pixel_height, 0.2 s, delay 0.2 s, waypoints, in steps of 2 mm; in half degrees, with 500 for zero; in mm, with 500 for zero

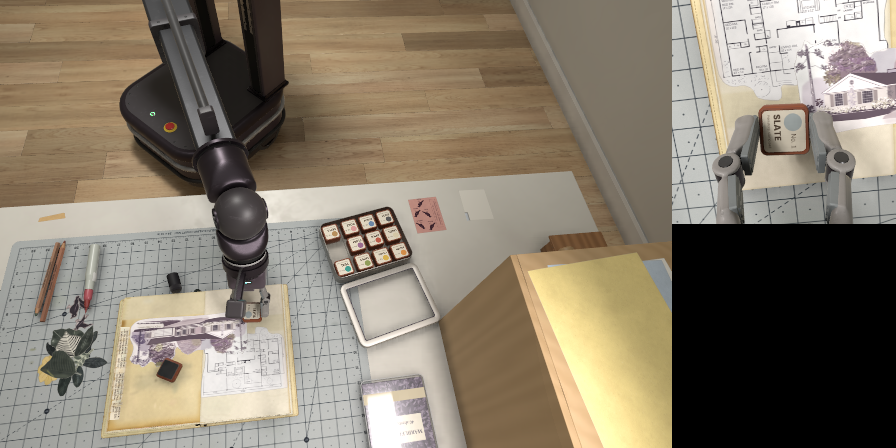R -98 698 199, 2 89 -45, -100 0 -5, 31. Camera 1518, 6 88 46, 100 -6 0

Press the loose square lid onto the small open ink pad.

R249305420500500500469
